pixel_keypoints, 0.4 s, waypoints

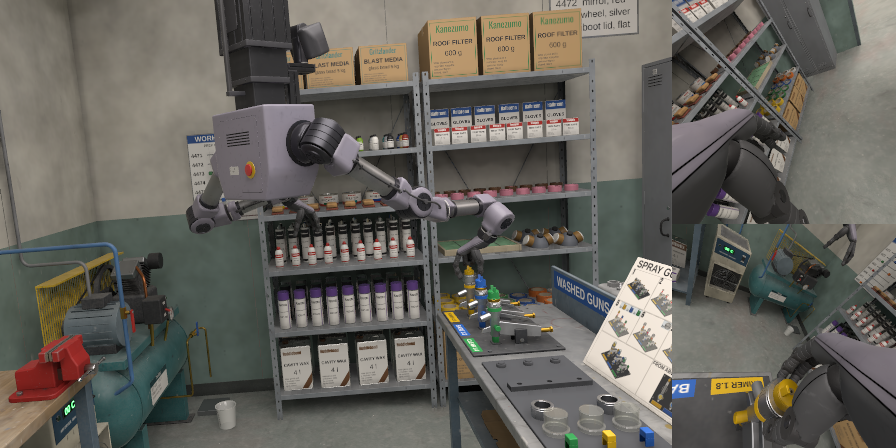R 444 172 1814, 8 99 13, -80 -1 60, 47, tips 15 15 125, 23 77 125, 5 78 126, -11 40 66, -27 37 59. L -115 30 2169, 8 99 13, -76 14 -64, 96, tips 15 12 123, 26 -105 124, 5 -106 125, -16 -106 122, -40 -102 103. Base. Camera 583, -8 -99 -13

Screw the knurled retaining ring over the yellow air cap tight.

R630522500638576503625574497t501502500i500493500m500491500r500500500l500500500 L468465500 B500500500
